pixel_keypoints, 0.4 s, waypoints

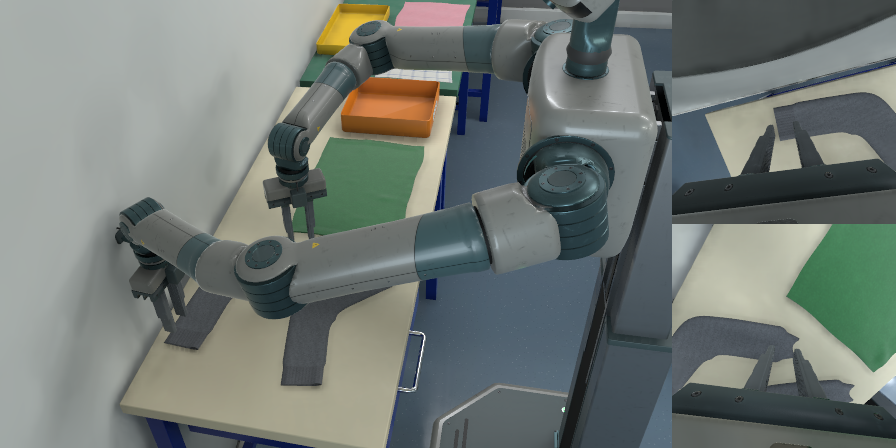R -79 31 1571, 6 76 64, 96 -22 17, 35. L -328 192 1406, 7 76 64, 33 -63 71, 35. Base. Camera 1949, -6 -76 -64

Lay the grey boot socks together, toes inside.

R463488523457552522479544521 L335608526353654525341682525 B500500500
